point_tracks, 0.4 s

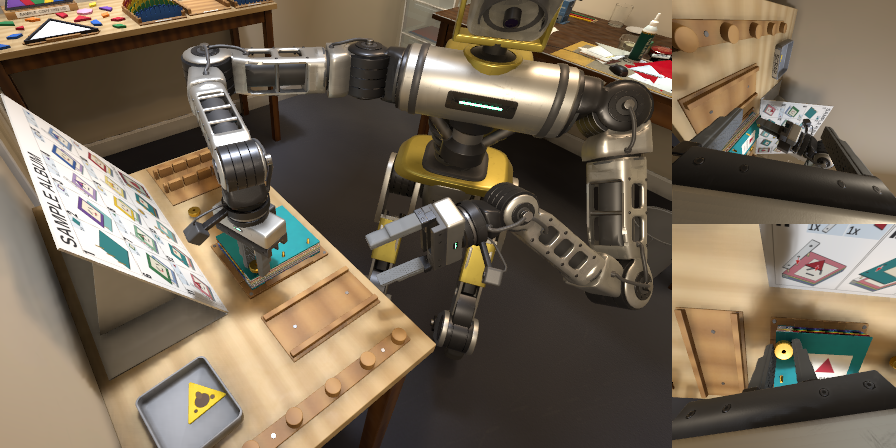R -137 69 677, -3 71 70, -83 -42 38, 24. L 67 54 577, -92 38 -2, -21 -55 -81, 110. Base. Camera 582, 4 -71 -70
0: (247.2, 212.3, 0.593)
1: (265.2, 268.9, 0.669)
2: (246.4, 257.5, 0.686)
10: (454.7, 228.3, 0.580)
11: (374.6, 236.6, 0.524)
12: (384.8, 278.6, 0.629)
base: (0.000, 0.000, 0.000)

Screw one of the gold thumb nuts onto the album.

0: (246.6, 211.9, 0.594)
1: (254.2, 267.5, 0.670)
2: (256.0, 258.4, 0.685)
